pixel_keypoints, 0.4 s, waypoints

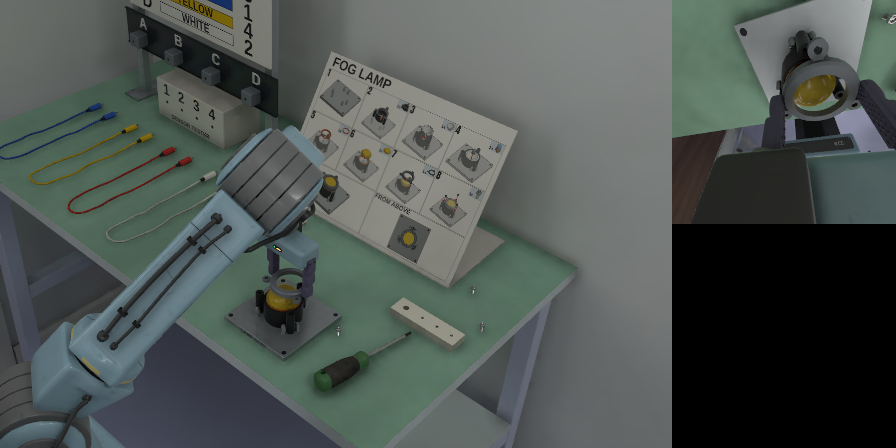R -98 74 1420, -5 80 60, 73 44 -52, 66. Base. Camera 1807, 5 -80 -60

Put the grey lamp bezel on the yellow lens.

R434482498416552496450586500 B500500500
